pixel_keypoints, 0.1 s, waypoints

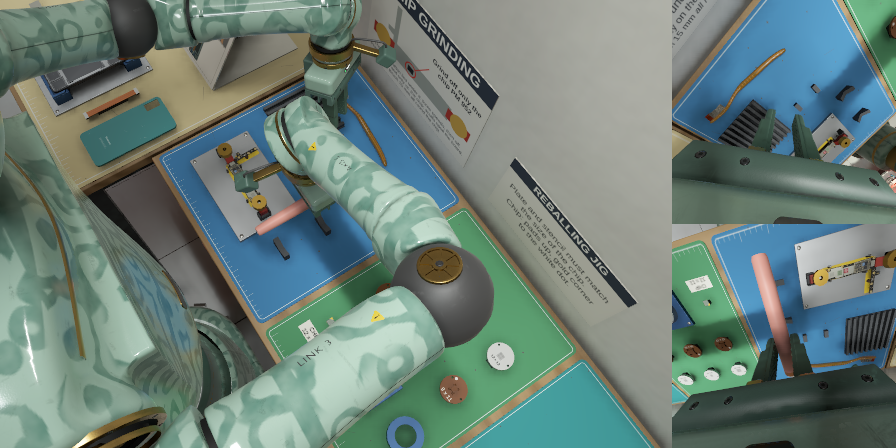R -37 -39 928, 2 33 94, -54 -79 29, 19. L 1 -188 1026, 5 58 82, -43 75 -50, 25. Base. Camera 990, 3 -37 -93

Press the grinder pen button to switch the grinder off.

R470412500478469503471453497 L454259496475371456475351476 B500500500
